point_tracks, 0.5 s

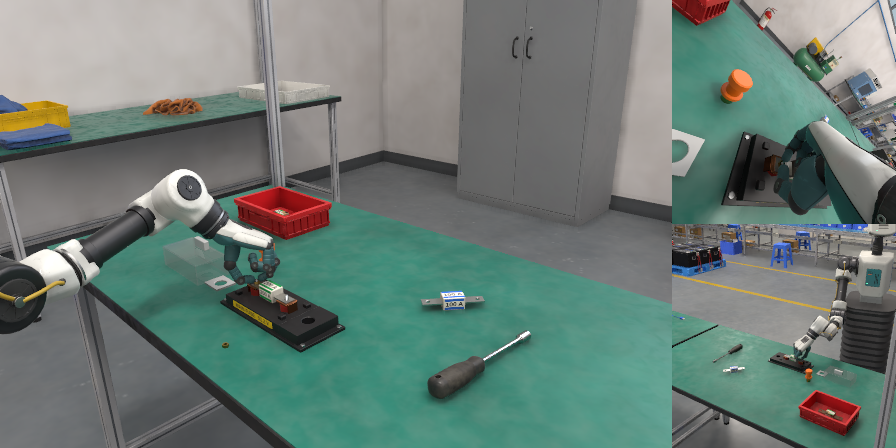R -144 112 1060, 16 96 22, 91 -23 35, 0, tips 17 37 106, 18 57 108, 6 44 66, -10 42 59, -22 41 54. Base. Camera 513, -4 -94 -35
0: (244.6, 221.1, 1.034)
1: (251.8, 285.2, 1.057)
2: (262.1, 282.3, 1.064)
3: (0.017, 0.037, 0.106)
4: (0.018, 0.057, 0.108)
5: (0.006, 0.044, 0.066)
6: (-0.010, 0.042, 0.059)
7: (-0.022, 0.041, 0.054)
base: (0.000, 0.000, 0.000)

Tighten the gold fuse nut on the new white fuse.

0: (242.8, 221.6, 1.036)
1: (250.8, 284.4, 1.065)
2: (260.5, 283.8, 1.058)
3: (0.017, 0.036, 0.106)
4: (0.018, 0.058, 0.109)
6: (-0.010, 0.042, 0.058)
7: (-0.022, 0.041, 0.053)
